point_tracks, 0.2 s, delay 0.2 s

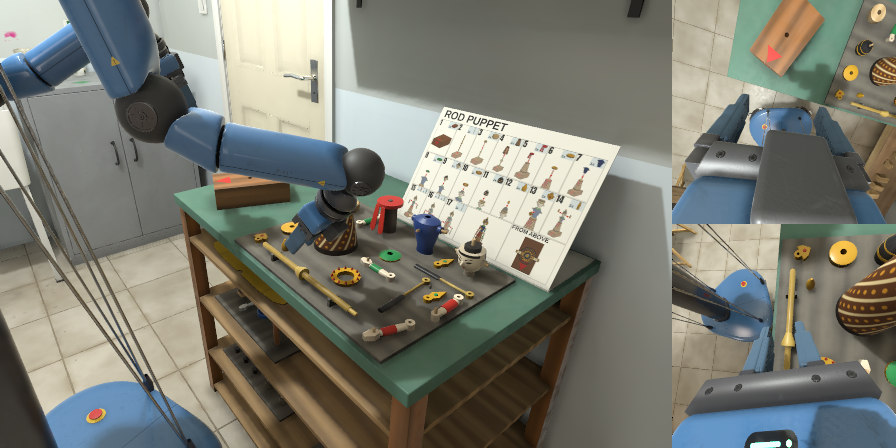R -68 33 870, -48 51 71, 64 -35 68, 32. L -357 -268 1051, 25 72 64, 70 32 -64, 94. Base. Camera 520, 0 -89 -45
0: (328.9, 206.5, 0.785)
1: (289.8, 245.3, 0.853)
2: (308.5, 235.2, 0.888)
10: (154.2, 57.5, 0.973)
11: (193.0, 111.3, 1.014)
12: (169.0, 103.4, 1.087)
base: (0.000, 0.000, 0.000)

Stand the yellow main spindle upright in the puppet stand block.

0: (311.8, 217.4, 0.813)
1: (277.3, 245.9, 0.895)
2: (298.9, 237.9, 0.924)
10: (154.2, 57.6, 0.973)
11: (192.9, 111.3, 1.014)
12: (169.0, 103.4, 1.087)
